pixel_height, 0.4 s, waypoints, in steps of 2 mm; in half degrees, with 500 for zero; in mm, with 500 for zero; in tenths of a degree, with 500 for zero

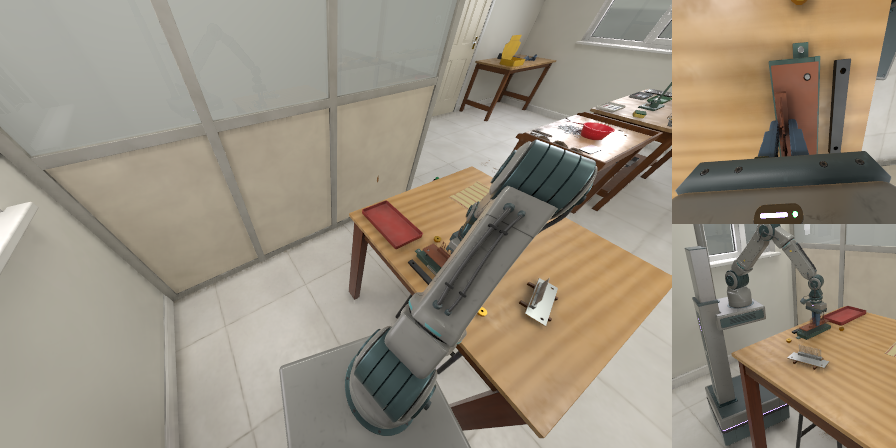R 430 678 478, -1 100 -1, -88 -1 -48, 14. Base. Camera 1514, 0 71 70, 100 0 0

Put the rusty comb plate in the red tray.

R445245434501500500486 B500500500
